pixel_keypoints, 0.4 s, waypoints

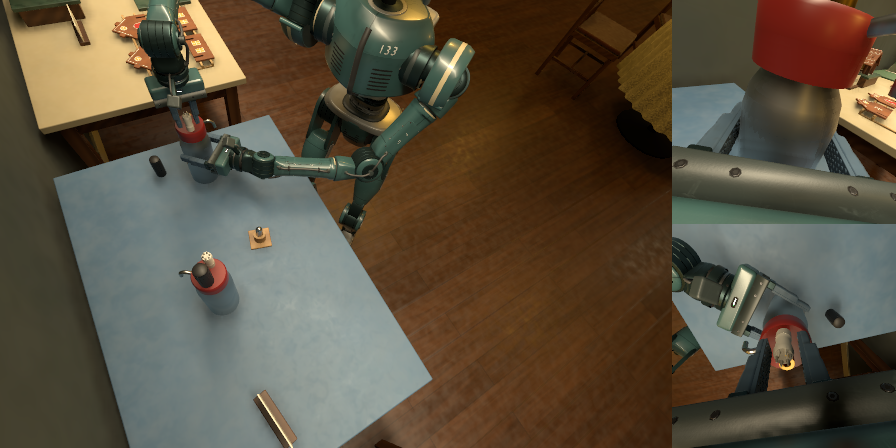R -365 -256 813, -15 46 88, -87 36 -34, 30. L -403 -218 936, -96 -26 6, 25 -84 49, 79. Base. Camera 1768, 15 -45 -88

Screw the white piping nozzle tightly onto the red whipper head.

R337282500356332505346353496 L397399500364367498350401504 B500500500
